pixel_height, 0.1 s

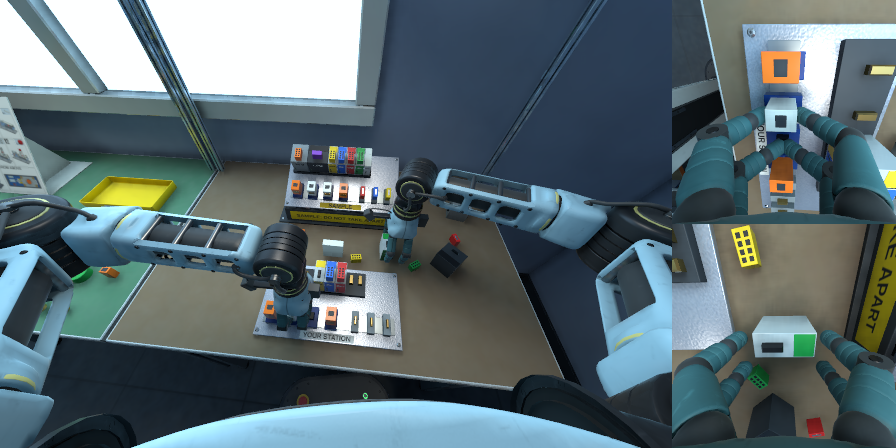R 155 505 330, 0 100 -1, 11 1 99, 72, tips 18 -44 131, 19 44 131, -19 44 131, -19 -44 131. L -79 496 155, -1 100 -4, 10 4 99, 21, tips 19 16 130, 19 -21 131, -19 -5 126, -19 5 126. Base. Camera 550, 0 78 62, 100 0 0

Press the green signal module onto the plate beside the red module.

R393244045500500500501t500500500i500500499m500500500r500500500 L298310052500500499486t500474487i500540477m500522485r500478485 B500500500
